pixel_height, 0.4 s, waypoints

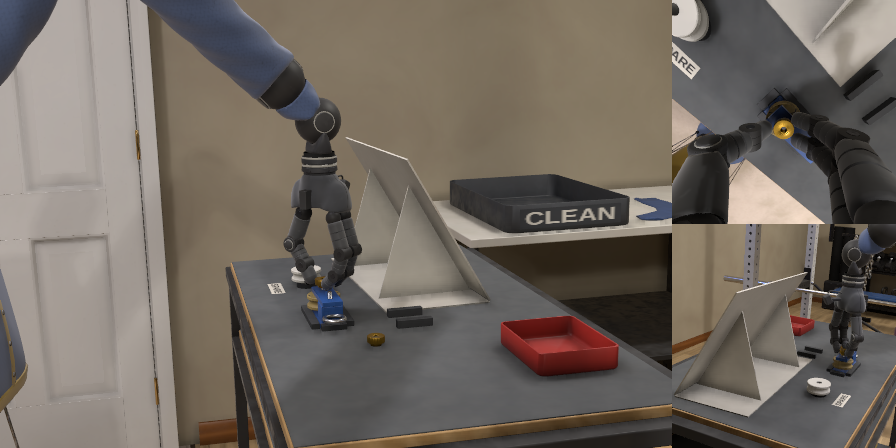R -35 376 1448, -1 100 0, 81 0 -58, 24, tips 0 -27 176, 15 19 178, -15 20 178. Camera 464, -1 20 98, 100 3 0

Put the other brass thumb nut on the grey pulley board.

R322274087499595500503t500501499i500506500m500504500
